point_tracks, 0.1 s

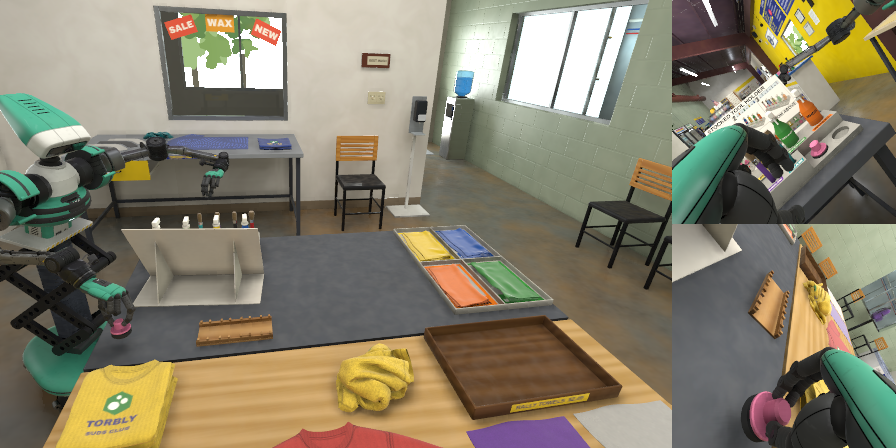R -610 272 1097, 12 98 15, 99 -12 1, 21, tips 15 30 124, 23 65 125, 6 66 125, -10 42 56, -22 42 51. L -600 -140 1831, -9 99 -10, 7 11 99, 36, tips 14 -22 124, 23 -72 125, 7 -73 125, -10 -40 67, -21 -39 60. Base. Camera 806, 4 -91 -41
0: (108.9, 278.9, 1.080)
1: (110.3, 320.9, 1.097)
2: (124.9, 319.1, 1.098)
3: (0.015, 0.030, 0.124)
4: (0.023, 0.065, 0.125)
5: (0.006, 0.066, 0.125)
6: (-0.010, 0.042, 0.056)
7: (-0.022, 0.042, 0.051)
10: (210.1, 168.1, 1.843)
11: (209.2, 194.2, 1.859)
12: (204.5, 192.0, 1.804)
13: (0.014, -0.022, 0.124)
14: (0.023, -0.072, 0.125)
15: (0.007, -0.073, 0.125)
16: (-0.010, -0.040, 0.067)
17: (-0.021, -0.039, 0.060)
base: (0.000, 0.000, 0.000)

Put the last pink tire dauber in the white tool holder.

0: (108.7, 277.6, 1.079)
1: (112.7, 319.3, 1.097)
2: (122.2, 318.2, 1.097)
3: (0.016, 0.044, 0.120)
4: (0.022, 0.058, 0.123)
5: (0.006, 0.060, 0.122)
6: (-0.011, 0.042, 0.056)
13: (0.015, -0.022, 0.124)
14: (0.023, -0.071, 0.125)
15: (0.006, -0.072, 0.125)
